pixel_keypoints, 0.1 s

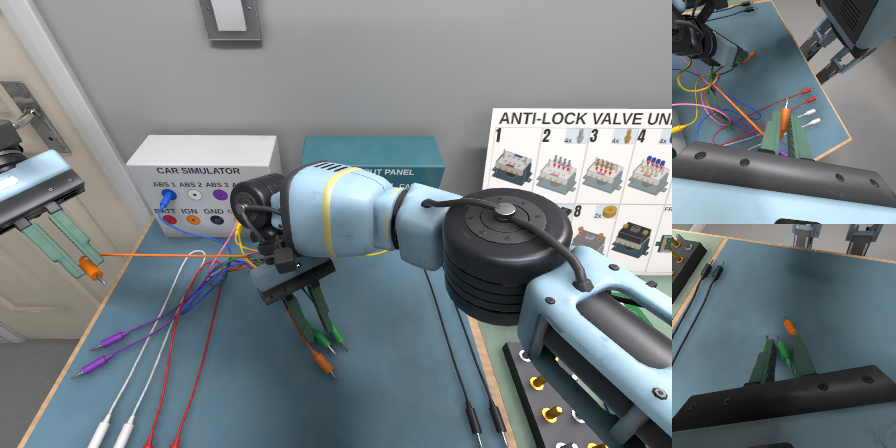R -30 159 490, 35 92 15, -85 38 -36, 23. L -300 46 382, 54 80 27, -59 59 -55, 11. Base. Head 0 46. Camera 514, 0 -70 -72

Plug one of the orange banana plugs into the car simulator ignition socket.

R451547499 L154422495251535546264517534 B500500500
